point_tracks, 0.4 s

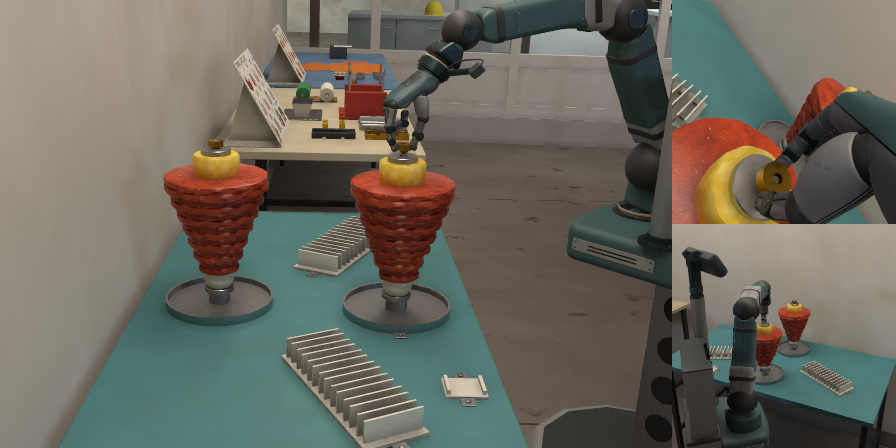R 127 -150 1491, -2 95 31, -94 8 -32, 12, tips 14 28 124, 15 64 125, 6 45 63. Base. Camera 665, 2 -95 -31
0: (405.8, 79.0, 1.453)
1: (410.4, 142.8, 1.496)
2: (394.8, 143.7, 1.486)
3: (0.014, 0.028, 0.124)
4: (0.015, 0.064, 0.125)
5: (0.006, 0.045, 0.063)
base: (0.000, 0.000, 0.000)

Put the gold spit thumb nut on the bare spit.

0: (405.6, 80.2, 1.453)
1: (412.5, 143.7, 1.498)
2: (392.5, 144.9, 1.485)
3: (0.014, 0.020, 0.124)
4: (0.015, 0.072, 0.125)
5: (0.006, 0.044, 0.065)
